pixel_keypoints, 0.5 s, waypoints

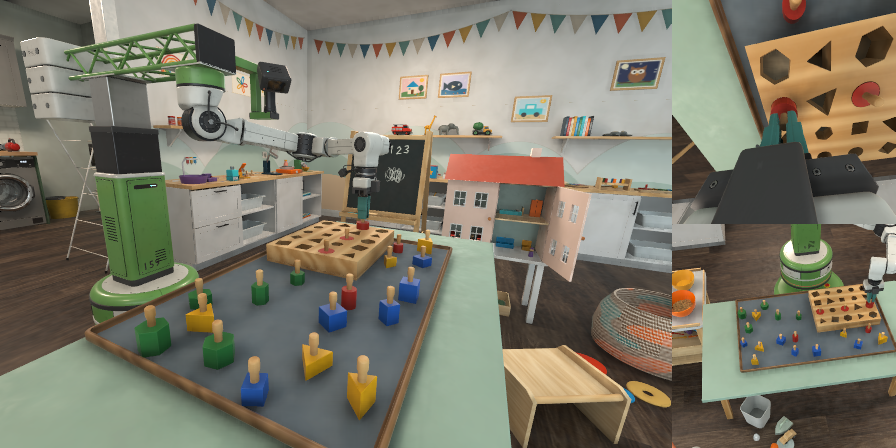R 90 -31 992, -3 97 24, -43 20 -88, 12. Base. Camera 1050, 3 -97 -24

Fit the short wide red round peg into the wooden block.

R528441505527493500524496511
